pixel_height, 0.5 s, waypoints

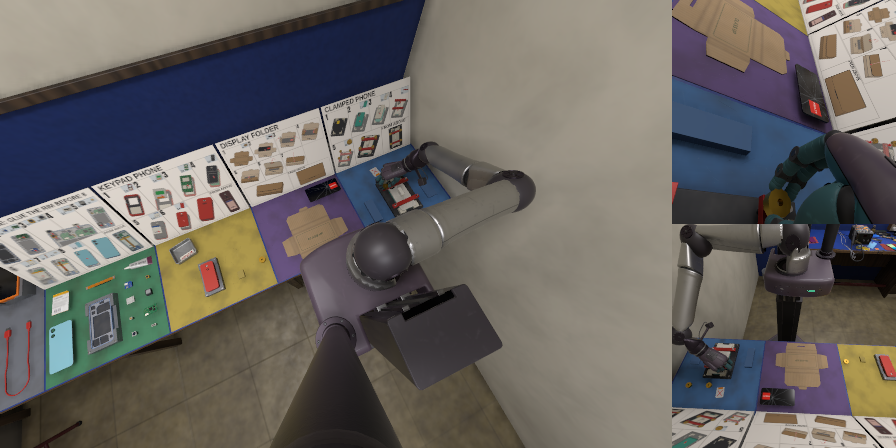R 223 875 523, -3 100 0, -100 -3 -3, 17, tips 14 31 124, 24 63 125, 6 63 125, -10 43 56, -22 42 51. Base. Camera 934, 0 93 36, 100 0 0

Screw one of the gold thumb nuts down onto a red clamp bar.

R386185059502637500485t503515495i499492497m500494498r500500500l500500500 B500500500
